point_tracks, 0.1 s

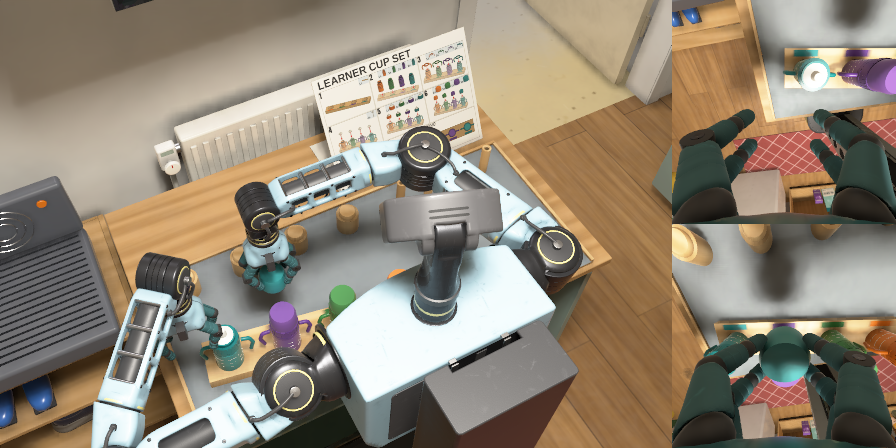R -128 100 1408, 4 59 81, 96 -25 13, 35, tips 19 -24 130, 19 27 131, -19 27 131, -19 -26 131. L -265 212 1289, 3 59 81, 96 -24 15, 60, tips 19 38 131, 19 -38 131, -19 -39 131, -19 38 131. Base. Camera 1403, -3 -59 -81
0: (263.3, 239.1, 1.311)
1: (257.1, 277.0, 1.404)
2: (283.9, 270.0, 1.411)
3: (0.019, -0.024, 0.130)
4: (0.019, 0.027, 0.131)
5: (-0.019, 0.027, 0.131)
6: (-0.019, -0.026, 0.131)
10: (175.7, 306.7, 1.192)
11: (211.0, 333.5, 1.295)
12: (167.4, 345.2, 1.283)
13: (0.019, 0.038, 0.131)
14: (0.019, -0.038, 0.131)
15: (-0.019, -0.039, 0.131)
16: (-0.019, 0.038, 0.131)
base: (0.000, 0.000, 0.000)

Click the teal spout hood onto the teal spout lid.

0: (258.3, 240.6, 1.306)
1: (255.5, 277.4, 1.401)
2: (275.2, 272.4, 1.406)
3: (0.018, 0.002, 0.119)
4: (0.020, -0.016, 0.107)
5: (-0.018, -0.016, 0.107)
6: (-0.018, 0.015, 0.108)
10: (175.8, 306.5, 1.192)
11: (211.1, 333.3, 1.295)
12: (167.6, 345.0, 1.283)
